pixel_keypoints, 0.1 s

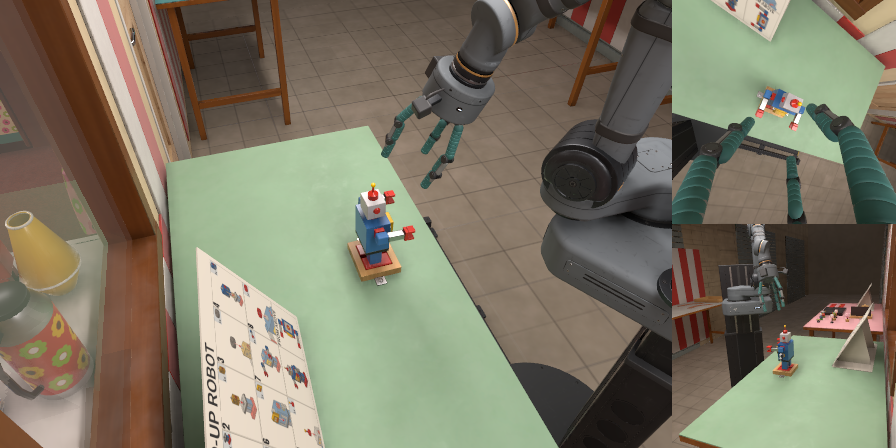R 144 -118 924, -31 58 75, -94 -29 -17, 91. Base. Camera 881, -3 -71 -71

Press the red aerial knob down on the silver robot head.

R612333497607419499550389494
